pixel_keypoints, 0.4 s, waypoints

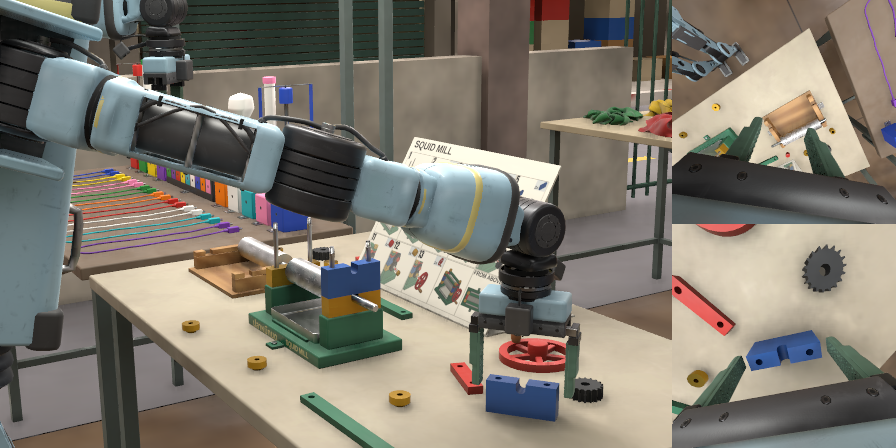R 244 205 1289, 1 97 23, 92 8 -38, 110. L -309 -191 1836, 2 97 22, 25 -22 94, 58. Base. Camera 544, -2 -97 -23

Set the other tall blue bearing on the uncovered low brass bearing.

R686612502636732502734752502 L331249500 B500500500
